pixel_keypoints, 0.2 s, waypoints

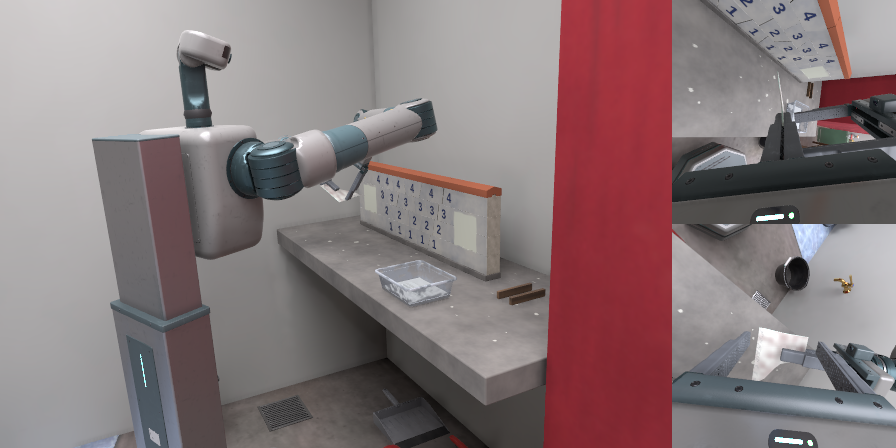R -2 -133 1801, -39 75 54, -73 -61 31, 117. L -6 -124 1846, 70 63 -35, 40 -74 -54, 2. Base. Camera 592, -6 -97 -25

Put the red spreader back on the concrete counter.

R508410508509469509481434508 L475417500498445502497448498 B500500500
